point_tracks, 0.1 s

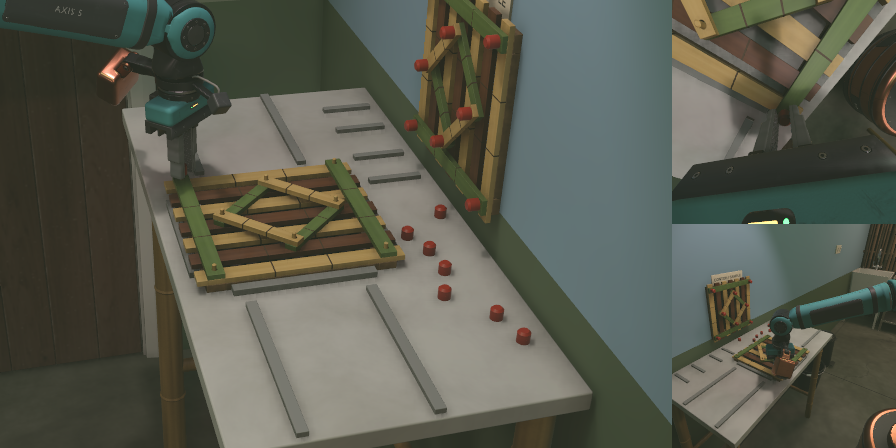R -229 -86 1675, -4 85 52, -48 44 -76, 17. Camera 853, 4 -85 -52
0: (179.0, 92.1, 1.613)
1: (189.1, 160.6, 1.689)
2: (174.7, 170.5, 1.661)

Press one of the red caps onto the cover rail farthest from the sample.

0: (179.2, 98.2, 1.616)
1: (186.1, 168.5, 1.686)
2: (178.2, 173.9, 1.671)
